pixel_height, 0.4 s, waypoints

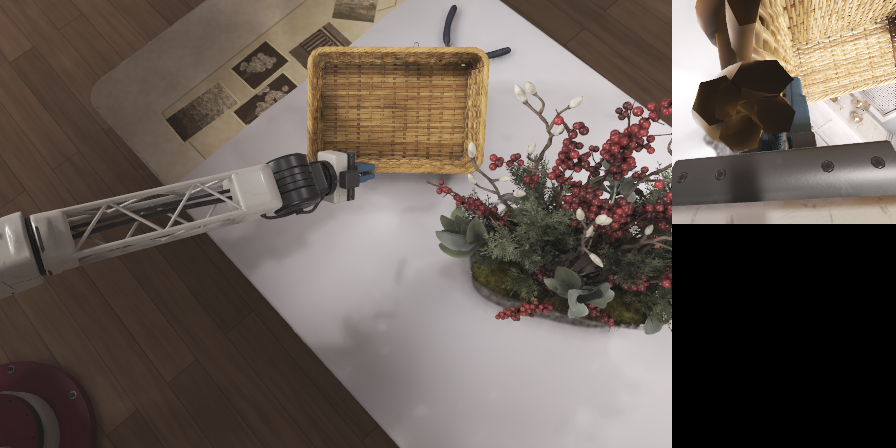R 5 1021 474, 73 56 39, 3 -60 80, 8. Camera 1124, -5 94 33, 100 5 0

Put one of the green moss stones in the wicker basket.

R324168110487482500492
